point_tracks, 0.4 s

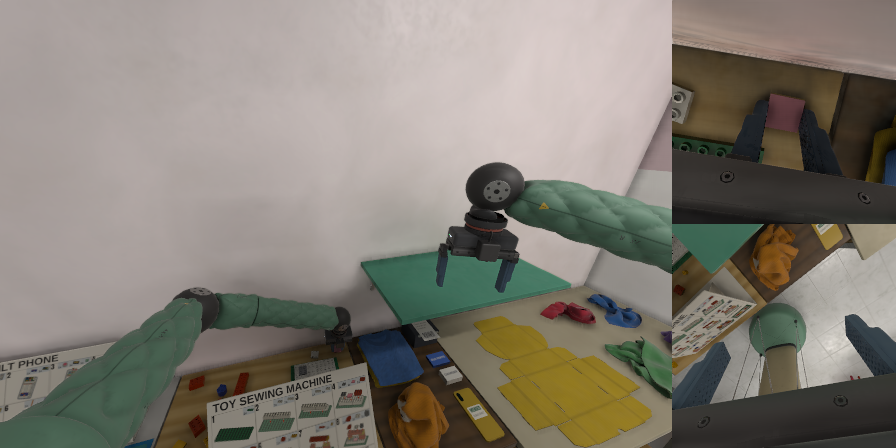R 289 127 485, 0 93 35, 99 6 -16, 110. L 6 543 984, -4 84 54, 98 -7 17, 31. Base. Camera 873, 0 -93 -36
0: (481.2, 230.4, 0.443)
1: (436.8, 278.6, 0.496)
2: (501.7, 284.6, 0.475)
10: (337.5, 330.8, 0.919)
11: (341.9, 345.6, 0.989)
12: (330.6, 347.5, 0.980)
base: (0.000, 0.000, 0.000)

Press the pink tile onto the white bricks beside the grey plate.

0: (481.2, 230.5, 0.443)
1: (436.9, 278.6, 0.496)
2: (501.7, 284.6, 0.475)
10: (333.7, 329.1, 0.887)
11: (337.0, 344.8, 0.955)
12: (328.4, 346.2, 0.949)
